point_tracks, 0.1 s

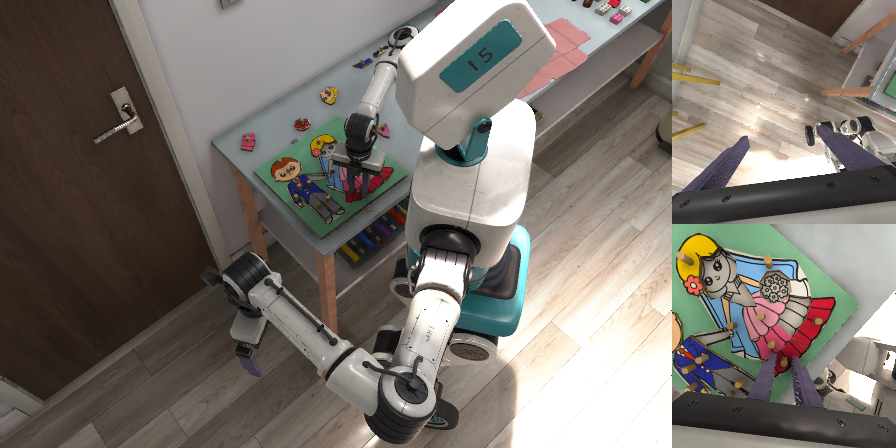R 63 -94 1580, 2 54 84, 94 27 -20, 27. L -134 223 1096, 2 54 84, 28 -81 52, 128. Base. Camera 1304, -2 -54 -84
0: (357.8, 162.8, 1.479)
1: (349.3, 187.6, 1.584)
2: (365.2, 191.9, 1.575)
10: (258.3, 311.6, 0.996)
11: (279.3, 303.5, 1.134)
12: (253.1, 372.6, 1.058)
base: (0.000, 0.000, 0.000)

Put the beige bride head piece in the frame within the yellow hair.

0: (357.8, 162.1, 1.476)
1: (349.3, 187.0, 1.582)
2: (365.3, 191.2, 1.573)
10: (258.3, 311.6, 0.995)
11: (279.3, 303.5, 1.134)
12: (253.1, 372.6, 1.058)
